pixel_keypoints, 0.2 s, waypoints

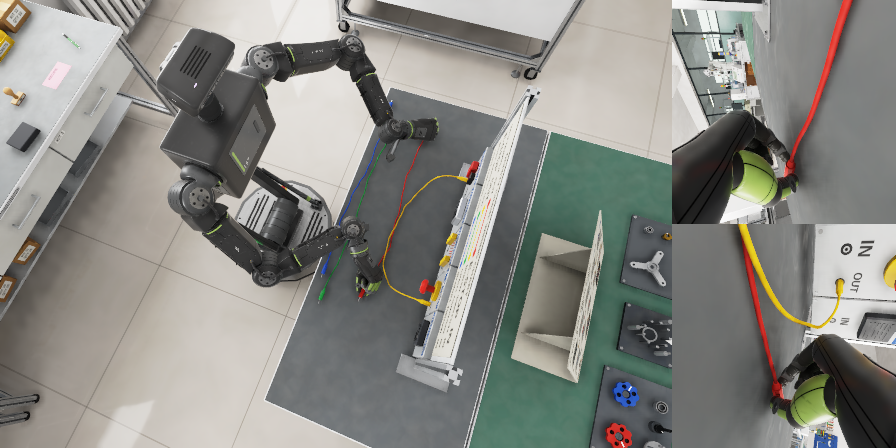R 89 218 1269, -30 85 43, 87 42 -23, 3, tips 14 33 124, 16 58 126, 6 43 74, -10 40 66, -21 39 59. L 338 -354 1433, 33 -48 81, -93 -31 20, 6, tips 14 -31 124, 15 -61 126, 7 -43 74, -10 -40 66, -21 -39 60. Base. Camera 1290, -7 -30 -95

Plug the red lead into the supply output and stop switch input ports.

R538554506524597505527600506t501506499i501492498m500500500r500500500l500500500 L585370506588355504592357505t501496500i501506500m500500500r500500500l500500500 B500500500
